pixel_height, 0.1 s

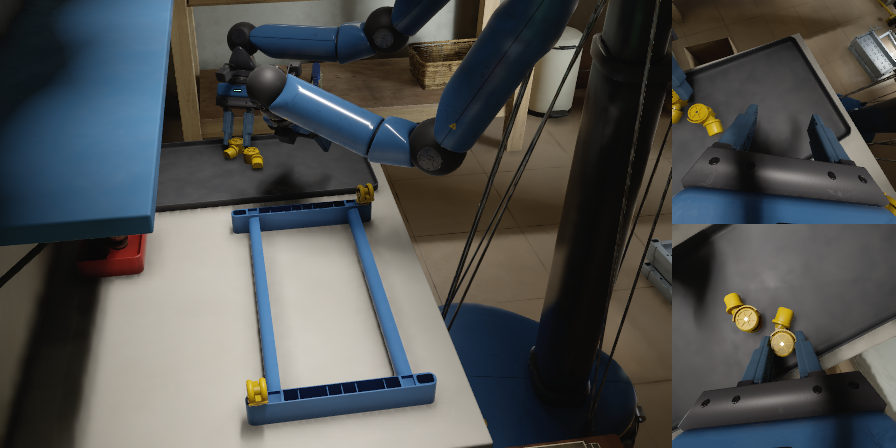R -221 775 1464, -8 85 -53, -99 0 15, 32. L -57 709 1345, 29 77 57, 89 0 -45, 71. Base. Camera 801, 0 56 83, 100 0 0

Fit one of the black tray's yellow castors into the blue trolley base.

R236138030500500500468 L306137095501500501500 B500500500
